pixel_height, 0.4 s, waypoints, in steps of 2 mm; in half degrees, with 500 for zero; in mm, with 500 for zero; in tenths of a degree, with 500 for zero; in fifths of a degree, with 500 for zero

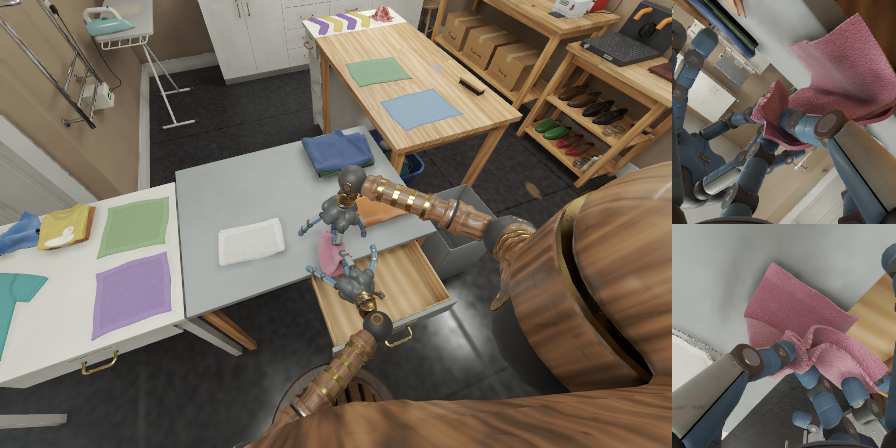R -11 855 532, -20 98 -2, 10 0 -100, 4, tips 0 2 176, 116 0 177, 0 26 176, -116 0 177. L 23 869 440, -32 31 90, 11 95 -29, 2, tips 0 8 179, 116 0 177, -1 -14 181, -123 0 175. Base. Head -20 56. Camera 1766, 0 83 56, 100 0 0

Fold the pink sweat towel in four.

R326233460500499501496t500509494i499500500m500486493r500500500 L335258453500500500498t500467474i500500500m501551457r494500496 B500500500 E501500
